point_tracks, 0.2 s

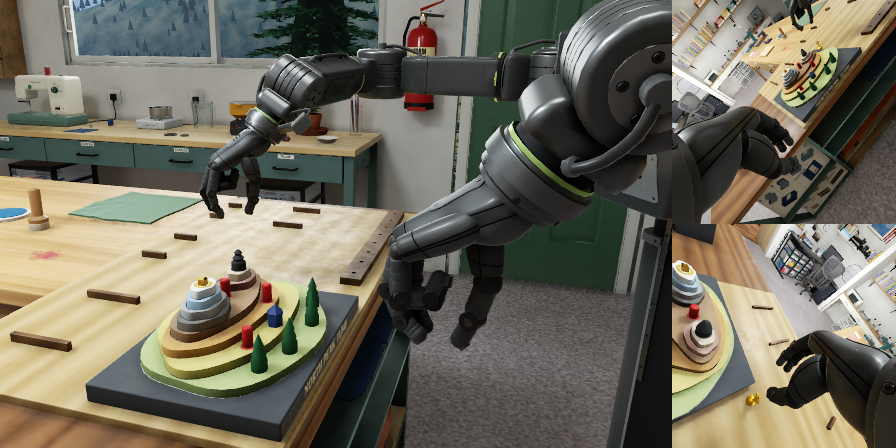R -151 -23 817, -1 96 30, -96 8 -27, 30, tips 13 18 104, 20 60 105, 5 60 105, -8 33 56, -18 33 50. L 73 72 385, -1 96 30, 86 16 -49, 15, tips 13 -25 105, 20 -54 105, 6 -53 106, -8 -34 56, -18 -33 50. Base. Camera 366, 1 -96 -30
0: (229.2, 125.9, 0.782)
1: (249.7, 206.2, 0.824)
2: (216.1, 208.4, 0.810)
3: (0.013, 0.018, 0.104)
4: (0.020, 0.060, 0.105)
5: (0.005, 0.060, 0.105)
6: (-0.008, 0.033, 0.056)
7: (-0.018, 0.033, 0.050)
10: (451.8, 156.5, 0.349)
11: (464.2, 333.1, 0.376)
12: (416.1, 320.5, 0.393)
13: (0.013, -0.025, 0.105)
14: (0.020, -0.054, 0.105)
15: (0.006, -0.053, 0.106)
16: (-0.008, -0.034, 0.056)
17: (-0.018, -0.033, 0.050)
base: (0.000, 0.000, 0.000)

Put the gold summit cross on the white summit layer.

0: (230.6, 146.3, 0.806)
1: (250.4, 223.9, 0.845)
2: (217.6, 224.7, 0.839)
3: (0.012, 0.019, 0.104)
7: (-0.018, 0.033, 0.049)
10: (451.5, 157.2, 0.349)
11: (463.9, 333.7, 0.376)
12: (416.0, 321.1, 0.393)
14: (0.019, -0.053, 0.105)
17: (-0.018, -0.033, 0.049)
